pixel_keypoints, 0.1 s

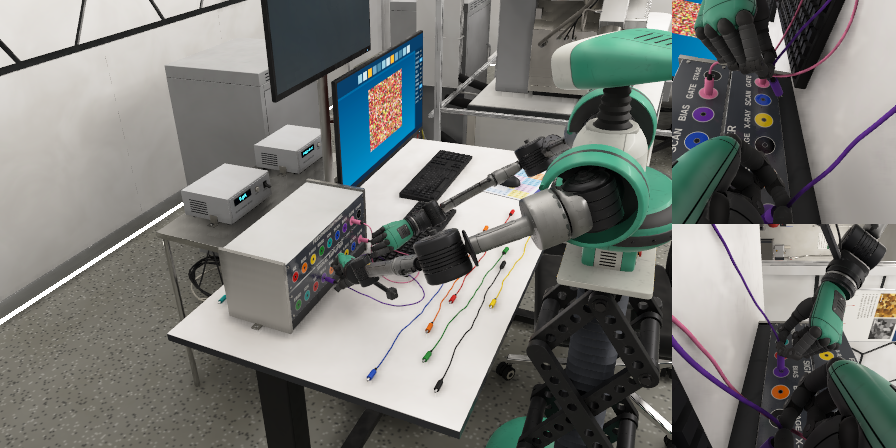R 103 89 1834, -78 45 44, -40 19 -90, 0, tips 18 40 107, 20 54 108, 7 45 65, -10 42 58, -21 41 52. L 4 168 1725, -54 55 63, -26 60 -75, 0, tips 16 -40 107, 19 -51 109, 7 -45 63, -10 -43 56, -22 -42 51. Base. Camera 1031, -6 -88 -48

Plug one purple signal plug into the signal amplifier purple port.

R567517500t501504498i500496498m500500500r500500500l500500500 L525556500498594498501583502t502491495i502508494m500500500r500500500l500500500 B500500500
